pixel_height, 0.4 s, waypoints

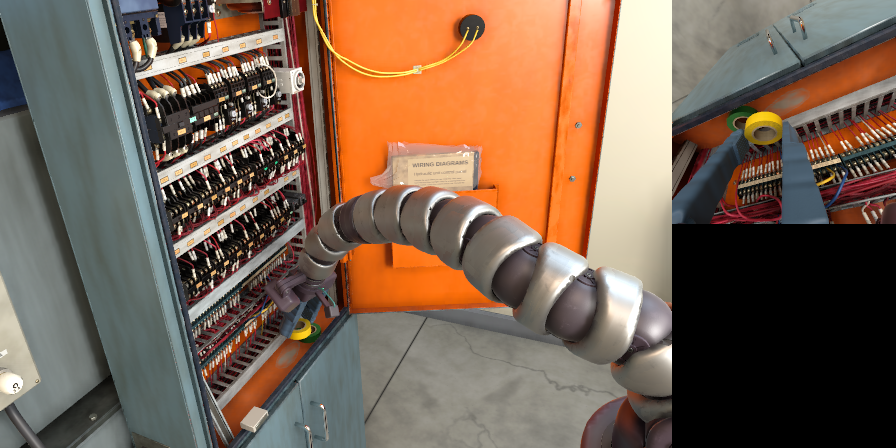R -173 767 1078, -39 89 25, -65 -7 -76, 60. Camera 833, -3 42 91, 100 7 0

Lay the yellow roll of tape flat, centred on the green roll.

R294320063501500500490
